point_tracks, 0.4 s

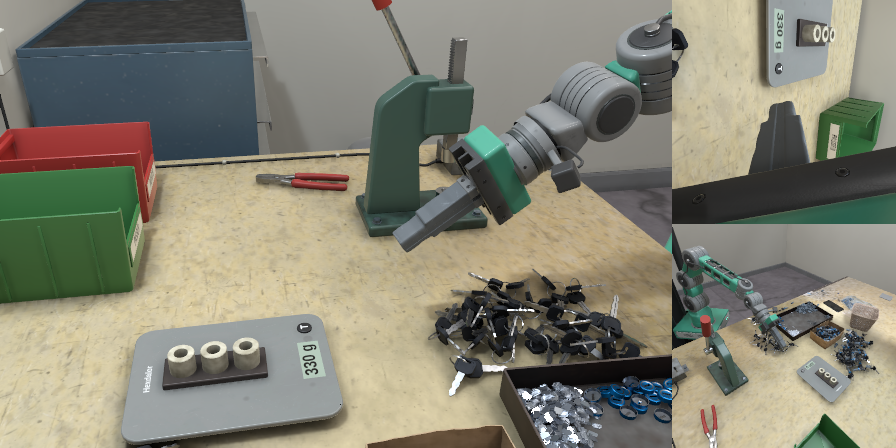R 84 16 711, -80 59 11, -49 -54 -68, 0. Camera 471, 0 -88 -48
0: (490.6, 175.2, 0.698)
1: (409.9, 240.7, 0.718)
2: (402.9, 231.7, 0.704)

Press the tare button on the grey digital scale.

0: (467.5, 188.7, 0.702)
1: (387.1, 252.7, 0.720)
2: (381.0, 245.4, 0.704)
